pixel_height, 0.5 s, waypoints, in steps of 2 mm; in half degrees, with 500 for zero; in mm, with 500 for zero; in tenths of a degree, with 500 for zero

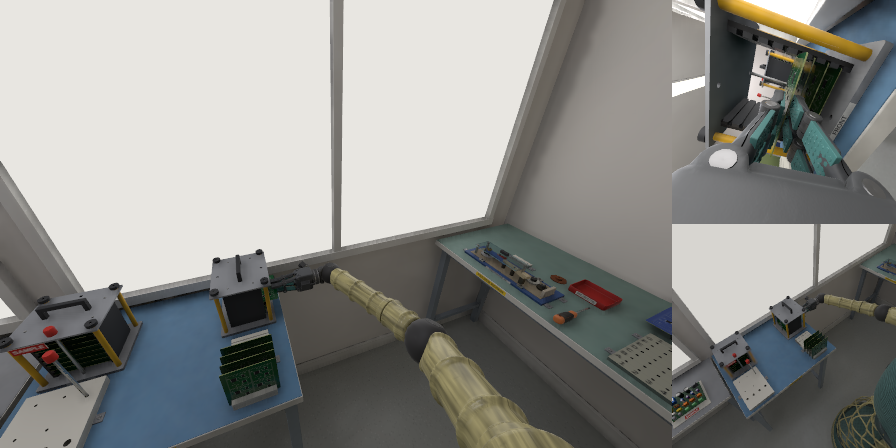R -238 682 745, -94 -2 -35, -2 100 0, 10. Base. Camera 1620, 0 48 88, 100 0 0

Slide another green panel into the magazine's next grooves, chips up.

R283281474500500500499 B500500500
